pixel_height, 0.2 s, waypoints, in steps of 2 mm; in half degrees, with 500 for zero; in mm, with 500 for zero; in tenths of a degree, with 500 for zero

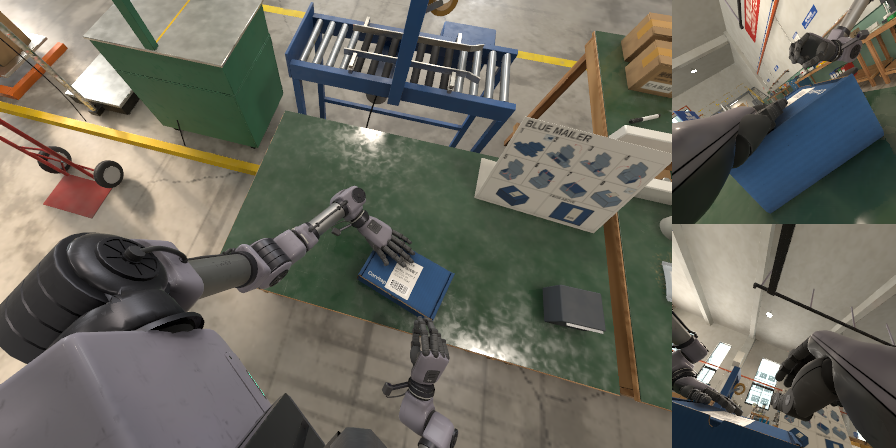R 224 740 2, 5 25 97, 22 -95 23, 16, tips 15 31 124, 22 62 126, 5 62 125, -11 40 66, -27 38 59. L 157 852 226, 34 89 -31, -72 46 52, 30, tips 58 -103 74, 30 -143 97, 5 -153 103, -20 -144 98, -44 -122 86. Base. Camera 1696, 0 93 36, 100 0 0

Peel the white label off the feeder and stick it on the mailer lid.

R419323480500500500503t500498500i500503500m500503500r500500500l500500500 L382254433501499502498t498499500i500500500m500502502r501506506l500500500 B500500500
